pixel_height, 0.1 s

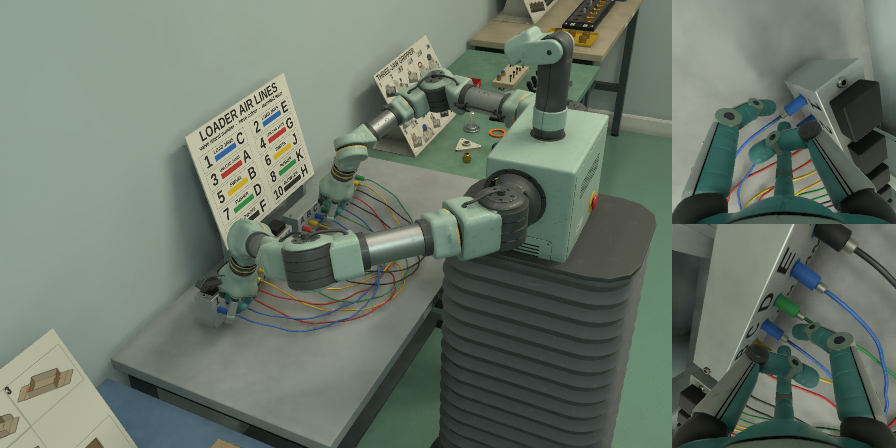R -84 1106 1773, -32 93 17, 82 36 -45, 28, tips 0 28 103, 17 10 147, -16 10 146. L -302 1106 1380, -32 93 17, -81 -36 46, 29, tips 0 -28 102, 17 -9 147, -17 -9 147. Base. Camera 1160, -3 54 84, 100 5 0

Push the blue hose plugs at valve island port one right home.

R326213059500500500499t500500500i500500500m499500500 L229308059500500500501t500500500i500500499m500500500 B500500500
